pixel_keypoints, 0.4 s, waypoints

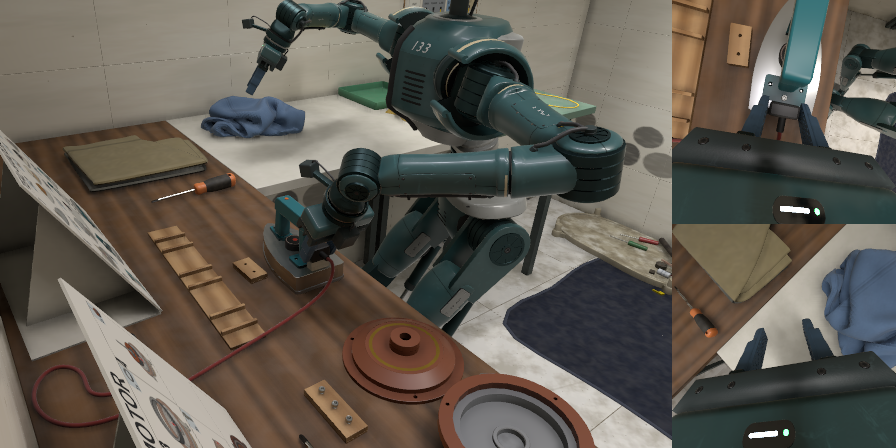R -223 -363 1433, -53 76 37, -8 -48 87, 50. L -30 46 938, -31 56 77, 83 -24 51, 41. Base. Camera 558, 4 -88 -48

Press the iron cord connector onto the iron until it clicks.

R437234500 L504478499498528502465545497 B500500500
